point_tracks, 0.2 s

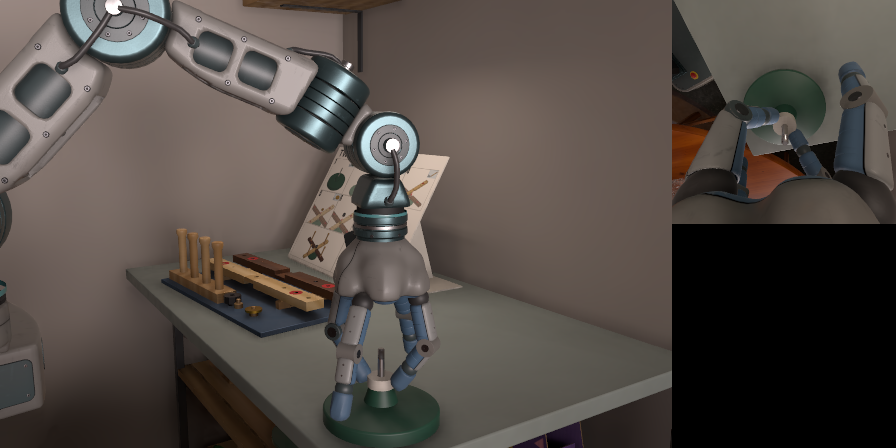R 51 170 732, 1 98 17, 88 7 -47, 25, tips 0 -22 157, 98 0 156, 0 22 157, -98 0 156. Camera 353, -1 -98 -17
0: (379.4, 269.5, 0.711)
1: (361.9, 367.4, 0.743)
2: (397.7, 374.5, 0.722)
3: (0.000, -0.022, 0.157)
4: (0.098, 0.000, 0.156)
5: (0.000, 0.022, 0.157)
6: (-0.098, 0.000, 0.156)

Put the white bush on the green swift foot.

0: (379.5, 269.1, 0.711)
1: (359.6, 366.5, 0.744)
2: (400.3, 374.6, 0.720)
3: (0.000, -0.026, 0.157)
4: (0.097, 0.000, 0.156)
5: (0.000, 0.026, 0.157)
6: (-0.097, 0.000, 0.156)
